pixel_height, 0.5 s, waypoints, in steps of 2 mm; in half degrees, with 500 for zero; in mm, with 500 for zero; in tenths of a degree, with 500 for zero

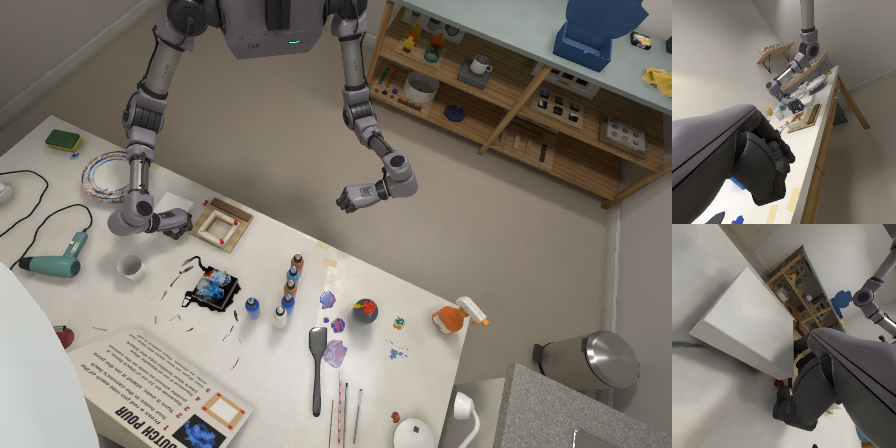R -348 1163 539, 31 94 -15, 61 -8 79, 6, tips 15 31 108, 22 58 110, 5 45 63, -12 43 56, -28 40 51. L 165 1027 606, -42 91 -8, 89 42 17, 0, tips 21 -44 80, 20 -47 124, 5 -44 74, -11 -40 66, -27 -38 60. Base. Camera 1914, 13 88 46, 99 -14 0

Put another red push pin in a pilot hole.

R180228395500509500494t501503499i500497498m500500502r500499502l500499502 L341204444t500500500i500501500m500500500r500500500l500500500 B500500500
